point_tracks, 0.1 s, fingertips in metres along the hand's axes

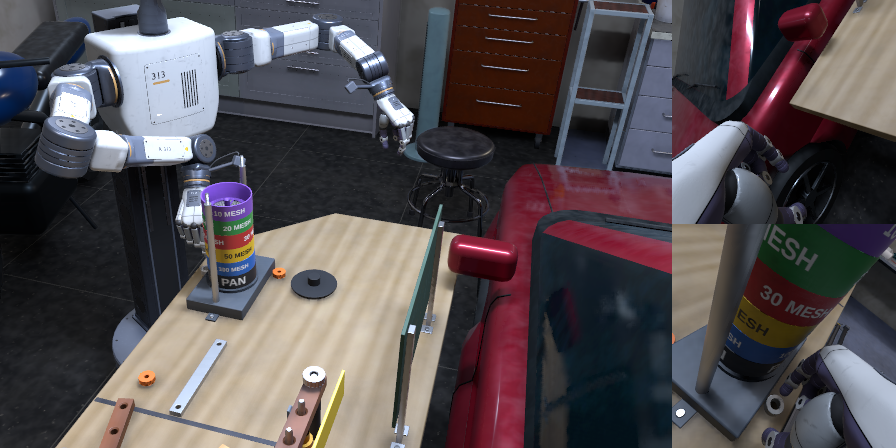R -292 51 1532, 12 85 51, -7 52 -85, 22, tips 15 21 124, 15 73 125, 6 43 74, -10 40 66, -21 39 59. L 155 -208 1804, -2 85 53, -71 -39 59, 22, tips 15 -21 125, 15 -73 126, 6 -44 74, -10 -40 66, -21 -39 60. Base. Camera 917, 3 -85 -53
0: (197.1, 200.1, 1.470)
1: (210.8, 240.1, 1.550)
2: (206.5, 250.2, 1.514)
3 thumb: (0.015, 0.021, 0.124)
4 index: (0.015, 0.073, 0.125)
5 middle: (0.006, 0.043, 0.074)
6 ring: (-0.010, 0.040, 0.066)
7 little: (-0.021, 0.039, 0.059)
10: (395.1, 105.1, 1.740)
11: (386.3, 144.2, 1.816)
12: (397.8, 149.1, 1.791)
13 thumb: (0.015, -0.021, 0.125)
14 index: (0.015, -0.073, 0.126)
15 middle: (0.006, -0.044, 0.074)
16 ring: (-0.010, -0.040, 0.066)
17 little: (-0.021, -0.039, 0.060)
base: (0.000, 0.000, 0.000)

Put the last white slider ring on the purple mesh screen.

0: (193.1, 209.5, 1.462)
1: (207.3, 249.4, 1.541)
2: (202.4, 259.7, 1.505)
7 little: (-0.022, 0.040, 0.058)
10: (395.1, 105.1, 1.740)
11: (386.3, 144.2, 1.816)
12: (397.7, 149.0, 1.792)
14 index: (0.015, -0.072, 0.126)
15 middle: (0.006, -0.043, 0.074)
17 little: (-0.021, -0.039, 0.059)
